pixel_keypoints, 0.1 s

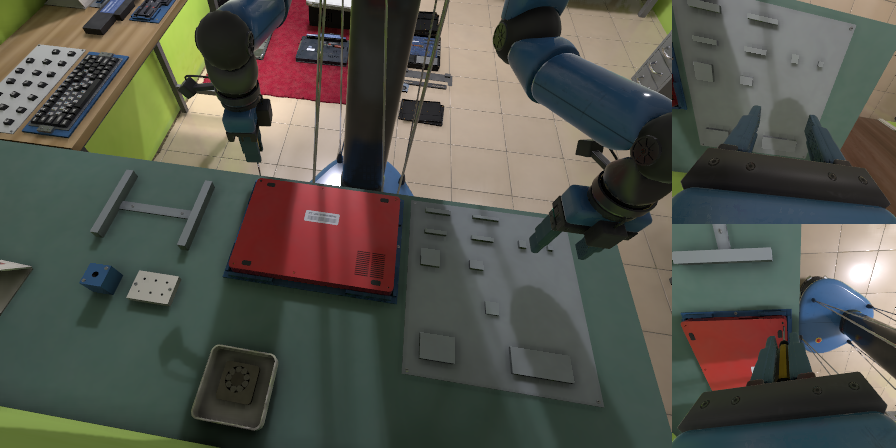R -159 -142 687, -2 51 86, 0 -86 51, 18. L 359 35 566, -1 52 85, 99 14 -7, 63. Base. Camera 633, 2 -52 -86

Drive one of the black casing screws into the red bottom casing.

R405314500420394507416383492 L772467500 B500500500
